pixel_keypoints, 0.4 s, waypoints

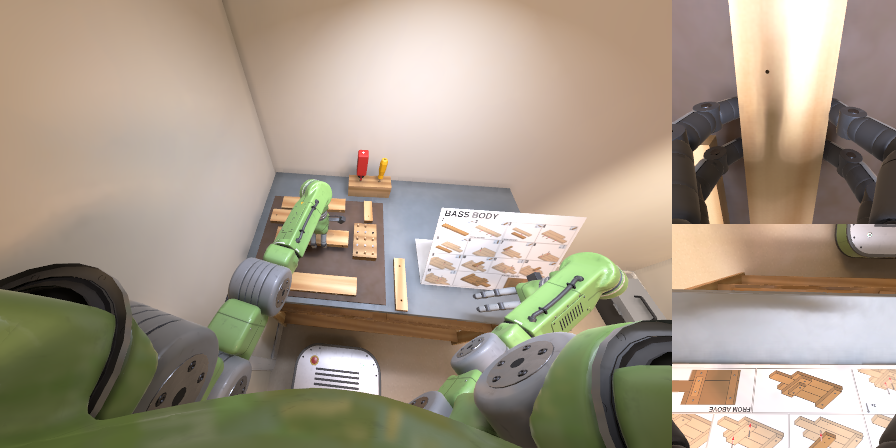R 520 243 666, 0 55 83, -100 -4 2, 126, tips 18 -101 127, 18 102 129, -18 102 129, -18 -103 129. L -58 49 863, 1 54 84, -8 84 -54, 56, tips 19 36 146, 18 -36 146, -18 -36 146, -18 36 146. Base. Camera 809, 0 -55 -84

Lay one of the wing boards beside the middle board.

R704604498698623498648619498t500499500i500500500m500500500r500500500 L472518444474554454476531447t500466488i500547480m500547480r500454481 B500500500
